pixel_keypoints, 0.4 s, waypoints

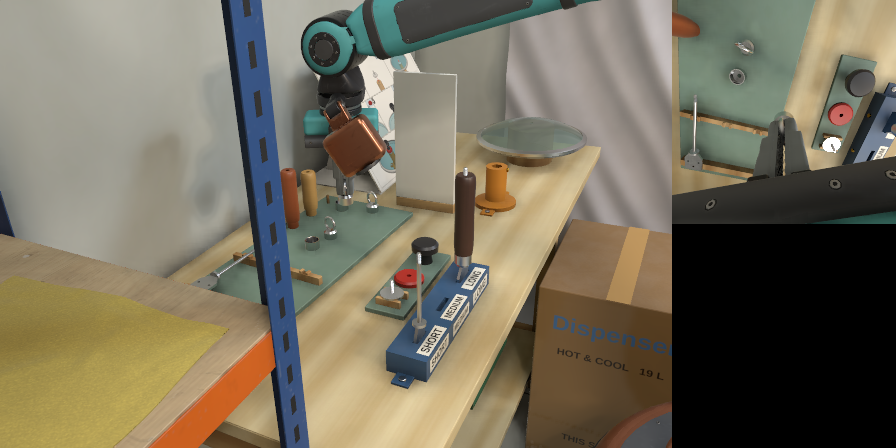R 15 -60 1030, 6 90 44, 99 -2 -10, 4. Camera 545, -6 -90 -44

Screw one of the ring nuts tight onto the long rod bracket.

R590257384582383390597383390
